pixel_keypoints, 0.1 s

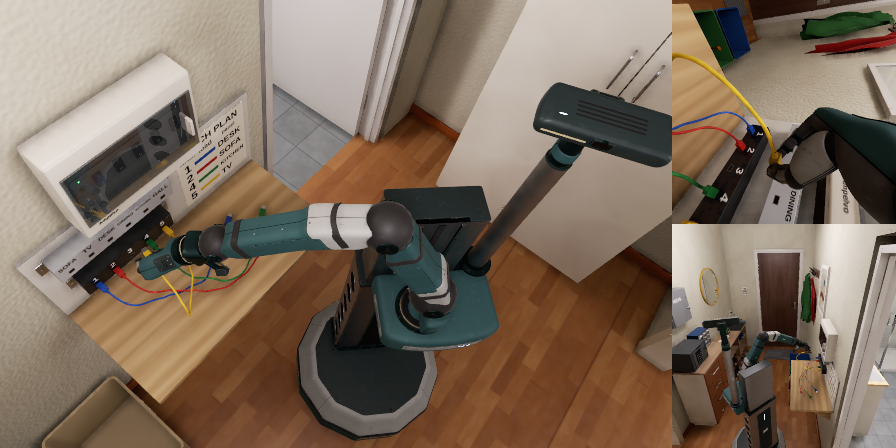R -434 79 1185, -52 -16 84, -76 52 -38, 5, tips 16 31 124, 16 57 126, 6 45 63. Base. Camera 1373, 11 -48 -87

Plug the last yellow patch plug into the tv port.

R326567500318546499310552501t501513497i502487496m500500500 B459499541
